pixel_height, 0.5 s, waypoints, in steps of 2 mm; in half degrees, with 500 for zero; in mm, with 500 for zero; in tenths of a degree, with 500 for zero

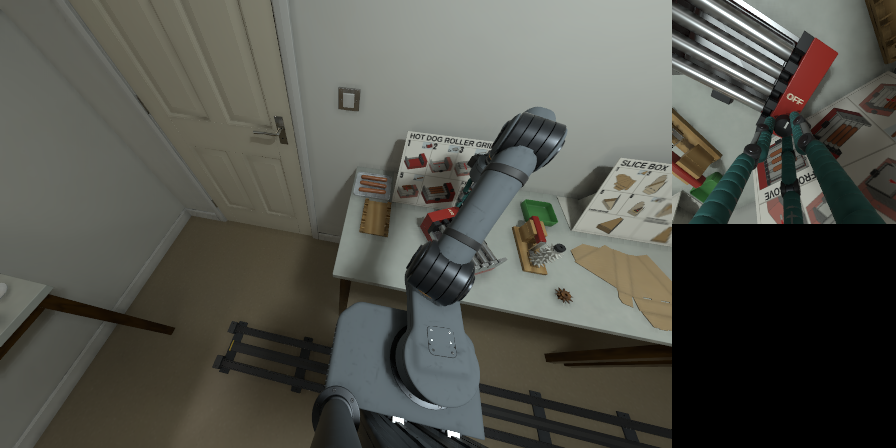R 484 672 526, 1 100 1, -100 1 5, 28. Base. Camera 1675, 0 84 54, 100 0 0

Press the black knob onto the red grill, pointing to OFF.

R462205494500500500488 B500501500
